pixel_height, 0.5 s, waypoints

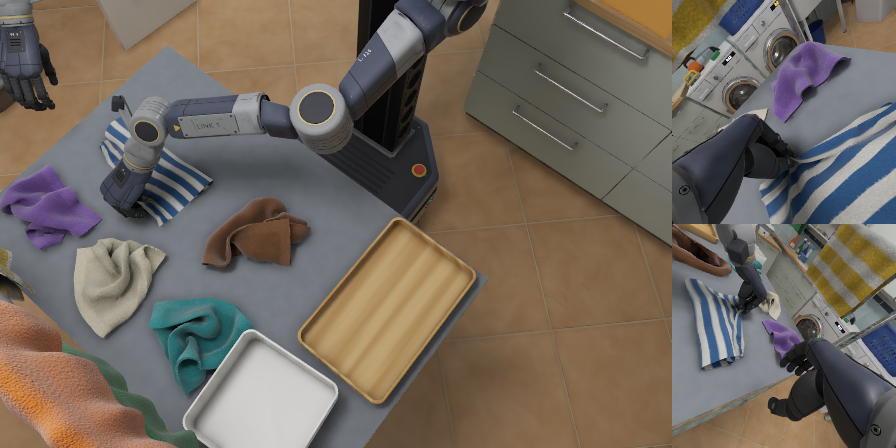R -578 987 685, 1 99 -14, 6 -14 -99, 50, tips 15 15 125, 21 79 125, 4 79 126, -12 80 122, -27 82 109. L -412 1078 486, 2 100 2, 78 -2 62, 0, tips 15 -40 125, 21 -51 126, 4 -47 126, -12 -47 122, -28 -49 109. Base. Camera 1099, 0 93 37, 100 0 0

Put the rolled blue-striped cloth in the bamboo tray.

R049091112500500500499t500500500i500500501m500500500r500500500l500499500 L130203019494498507521t500511499i500487499m500483500r500482500l500482500 B500500500
